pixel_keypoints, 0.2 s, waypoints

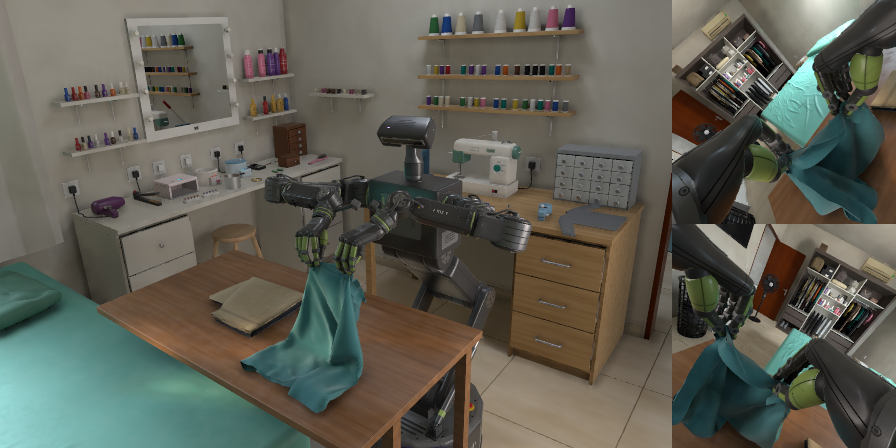R -57 110 1496, 2 99 -12, -51 -10 -85, 2, tips 17 36 124, 23 52 126, 4 54 124, -12 44 120, -27 49 110. L 29 119 1404, -22 96 15, 89 13 45, 0, tips 13 -43 123, 23 -52 126, 4 -59 124, -13 -49 122, -27 -51 109. Base. Camera 1644, -5 -94 -34

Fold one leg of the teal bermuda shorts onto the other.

R478507504480569504477570509t502528487i496480491m500495497r500500500l500501500 L519516504512581507505580507t505476488i495520491m500503499r500500500l500500500 B500500500
